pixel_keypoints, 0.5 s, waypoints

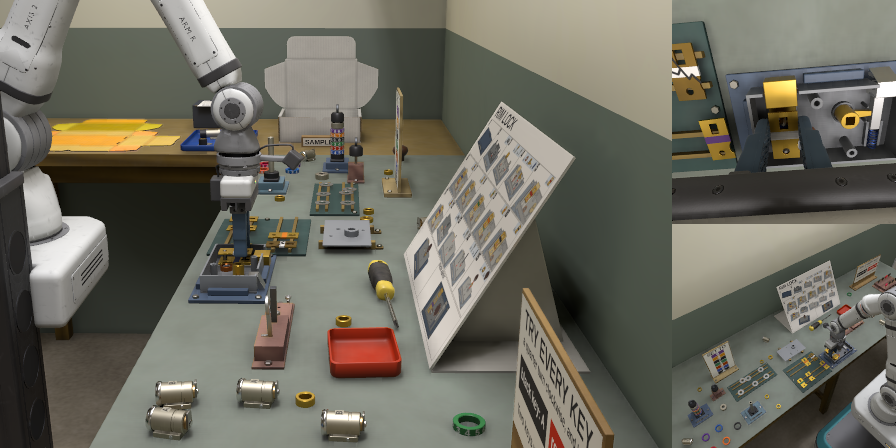R -152 35 1294, 0 96 29, -1 29 -96, 27. Base. Camera 452, 0 -96 -29

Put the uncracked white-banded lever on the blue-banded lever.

R403433503406538493405544513
